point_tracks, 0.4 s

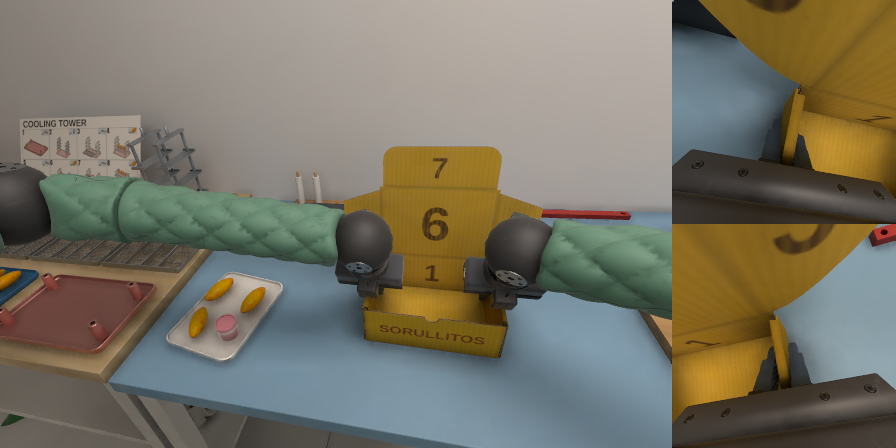R 277 127 632, 19 44 88, 97 5 -24, 14. L 77 123 686, 19 47 86, 97 5 -24, 9. Camera 1310, -9 -83 -55
0: (504.9, 272.1, 0.527)
1: (479.2, 292.7, 0.637)
2: (499.8, 294.6, 0.628)
10: (367.8, 263.3, 0.583)
11: (381.9, 287.1, 0.683)
12: (366.9, 285.6, 0.690)

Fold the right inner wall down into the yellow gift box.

0: (507.0, 273.1, 0.528)
1: (485.0, 293.7, 0.636)
2: (497.0, 294.9, 0.631)
10: (367.9, 270.3, 0.591)
11: (381.3, 290.7, 0.693)
12: (367.6, 289.4, 0.699)
